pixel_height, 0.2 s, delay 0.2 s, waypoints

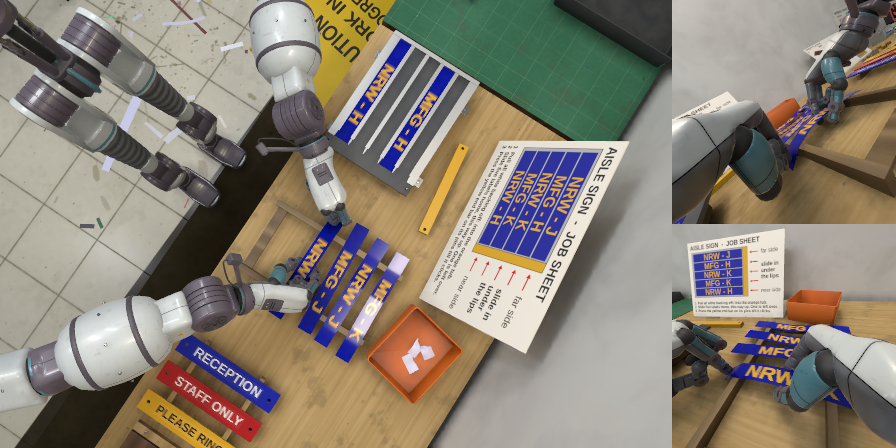R -71 1019 -23, 30 81 50, 85 2 -53, 5, tips 22 39 153, 24 76 155, 8 54 87. L -3 1016 90, 21 87 -45, -39 50 77, 0, tips 30 -55 100, 26 -59 154, 8 -54 93. Base. Camera 1041, 0 100 8, 100 0 0

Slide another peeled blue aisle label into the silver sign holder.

R304267026500500500499t499500500i500499499m500500503 L339212046500500500500t500500500i500502499m500500500 B500500500
